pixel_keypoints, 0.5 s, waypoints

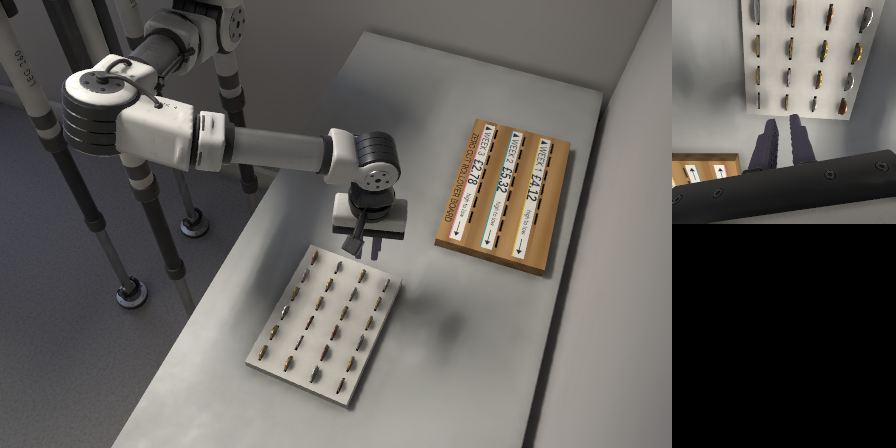R 51 45 1053, -1 59 81, -99 -10 6, 16. Base. Camera 978, 0 -59 -81

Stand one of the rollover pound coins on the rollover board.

R533485514539554510519543516 B500500500
